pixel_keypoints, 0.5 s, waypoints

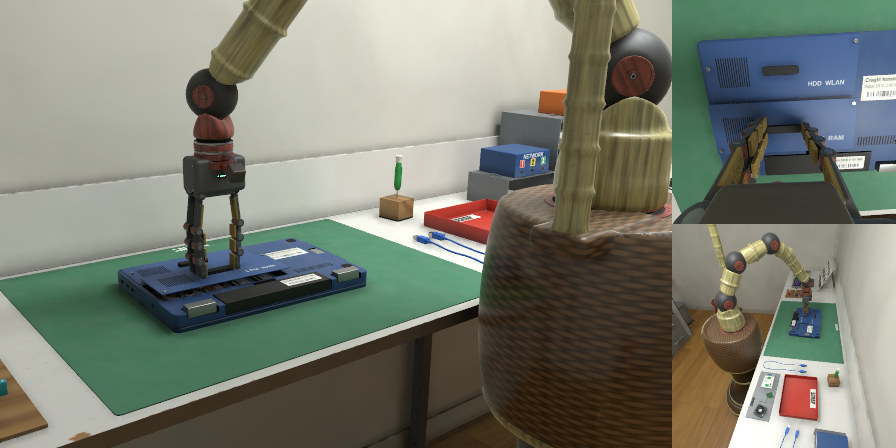R -202 61 1188, -2 96 27, 80 -15 58, 54. Base. Camera 448, 2 -96 -27

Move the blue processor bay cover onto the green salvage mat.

R379439494365547498397538491 B500500500
